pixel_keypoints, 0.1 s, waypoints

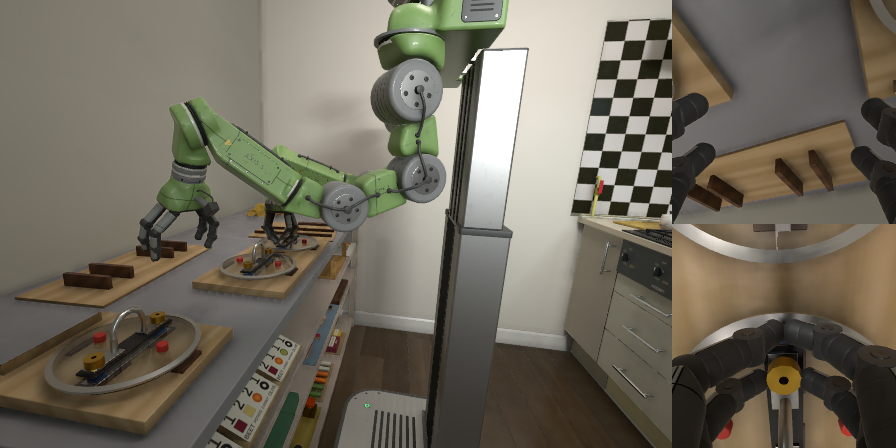R -182 50 1037, -3 98 19, -98 -7 20, 0, tips 18 -6 146, 18 7 146, -18 17 147, -18 -18 146. L -326 42 667, -31 87 39, -57 16 -81, 96, tips 18 56 146, 18 -56 146, -18 -55 147, -18 56 147. Base. Camera 344, 3 -98 -22

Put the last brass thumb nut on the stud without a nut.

R443467500447523499439521501t500491501i500508501m500502500r500499500 L351450502313538497369519504t500500500i500500500m500500500r500500500 B500499500
